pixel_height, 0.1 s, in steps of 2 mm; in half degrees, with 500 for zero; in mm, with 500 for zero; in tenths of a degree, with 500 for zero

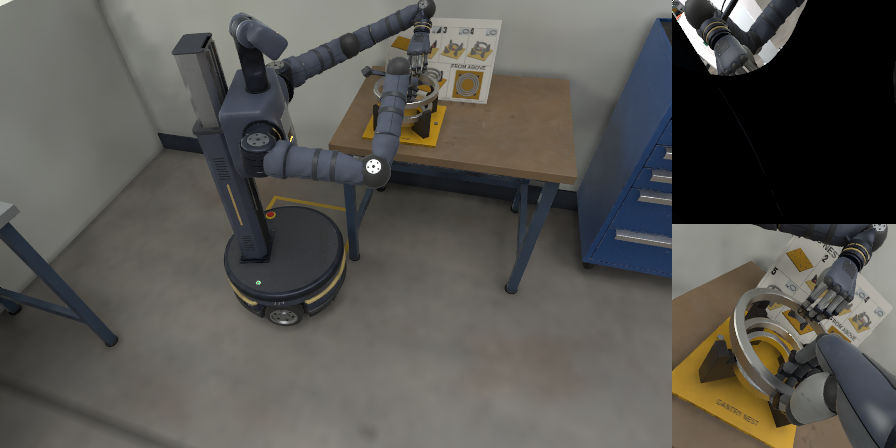R 157 749 1271, 3 99 12, 29 -12 95, 9, tips 16 35 124, 21 58 126, 4 59 126, -12 63 121, -28 55 109. L 224 747 1476, -4 99 -14, 31 14 94, 9, tips 15 -34 124, 22 -58 127, 3 -59 126, -12 -63 121, -27 -53 109. Base. Camera 1624, -6 72 69, 100 8 0

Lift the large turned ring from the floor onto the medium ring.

R399103434501502499491t504532484i498478490m501489495r500496499l500500500 L412073435501501499491t505468485i497523490m501510495r500504498l500500500
